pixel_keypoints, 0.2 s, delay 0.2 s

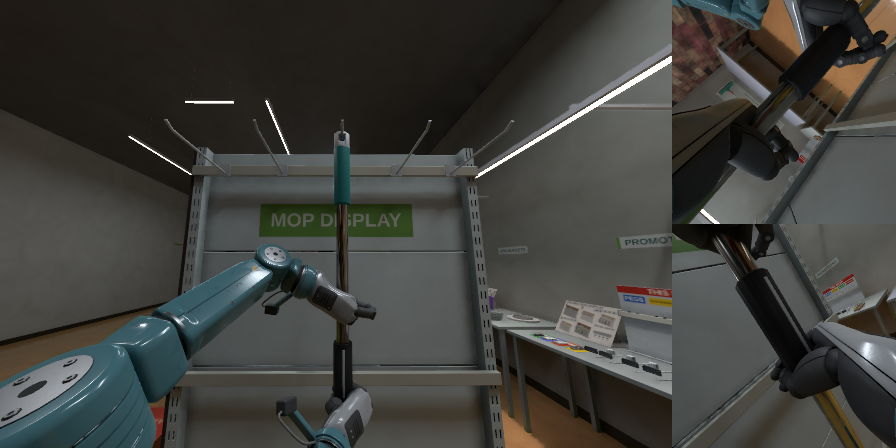R 2 346 461, -30 32 90, 92 -16 36, 0, tips 14 55 116, 21 46 121, 5 39 116. L 56 186 493, 60 31 74, -68 -28 67, 0, tips 10 -49 117, 20 -39 121, 5 -58 125. Base. Head 0 -10. Camera 614, 0 -99 17

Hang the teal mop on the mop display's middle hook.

R523788500483760478516737521t500451505i501538504m496534509 L490621501512611539539639460t507542506i502455503m500478500 B500500500
